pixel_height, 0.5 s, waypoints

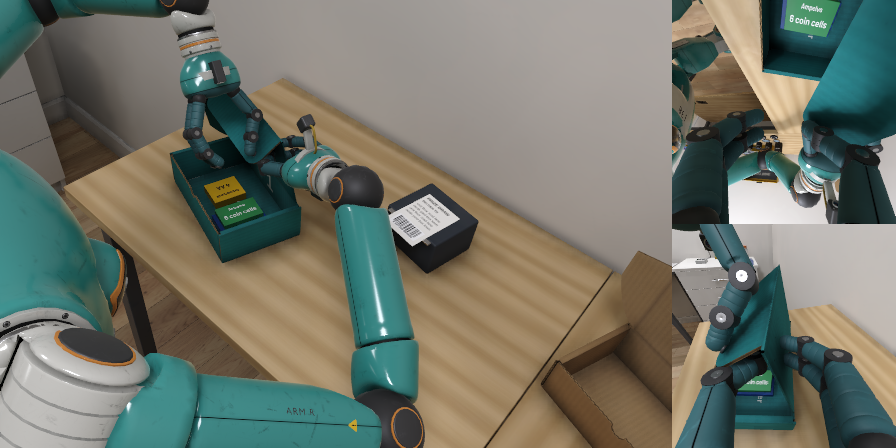R -43 599 747, -47 38 80, 84 -7 54, 3, tips 0 -16 145, 12 3 143, -12 5 146. L -113 567 699, 32 81 -50, 81 4 58, 41, tips 0 28 146, 12 -30 147, -12 -30 147. Base. Camera 768, 6 71 70, 100 -8 0

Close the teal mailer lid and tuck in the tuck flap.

R278151170501498497507t500496500i500504501m500504500 L230104262499500500507t500507501i500500500m500500500 B500500500
